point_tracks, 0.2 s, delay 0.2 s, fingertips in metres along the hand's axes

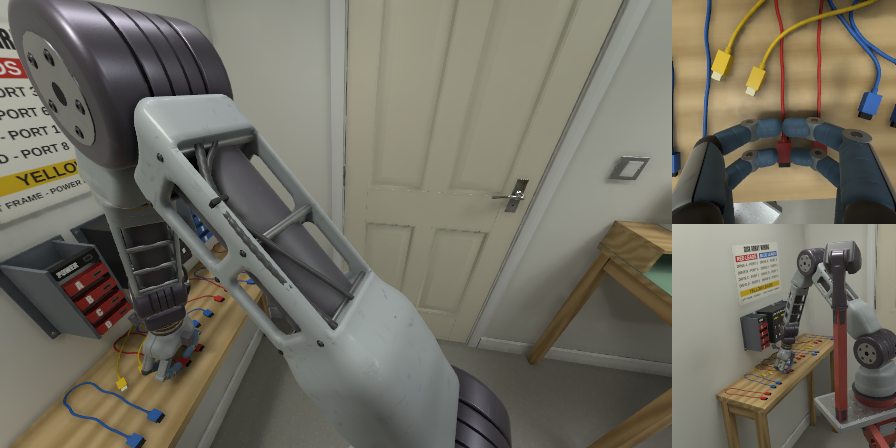R -387 328 577, -24 81 54, 20 -50 84, 0, tips 18 -9 128, 18 6 127, -18 13 131, -18 -14 130. Base. Camera 1414, 0 -86 -51
0: (168.0, 330.6, 0.512)
1: (171.6, 362.8, 0.569)
2: (177.9, 354.7, 0.586)
3 thumb: (0.018, -0.009, 0.128)
4 index: (0.018, 0.006, 0.127)
5 middle: (-0.018, 0.013, 0.131)
6 ring: (-0.018, -0.014, 0.130)
base: (0.000, 0.000, 0.000)

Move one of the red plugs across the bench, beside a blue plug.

0: (157.2, 333.0, 0.482)
1: (164.1, 365.1, 0.542)
2: (175.9, 354.8, 0.562)
3 thumb: (0.018, -0.012, 0.131)
4 index: (0.018, 0.012, 0.131)
5 middle: (-0.018, 0.011, 0.131)
6 ring: (-0.018, -0.010, 0.131)
